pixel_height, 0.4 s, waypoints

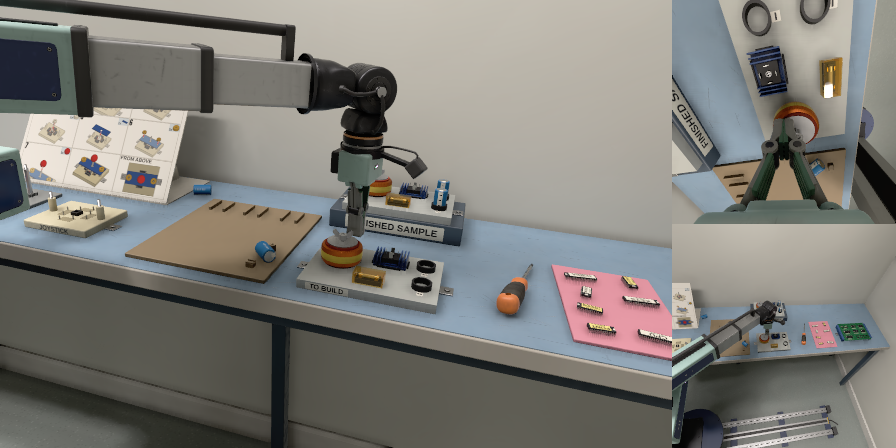R 51 312 754, 0 100 0, -41 0 -91, 0. Base. Camera 388, 2 38 93, 100 -6 0

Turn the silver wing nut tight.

R345234076500494500500 B500500500
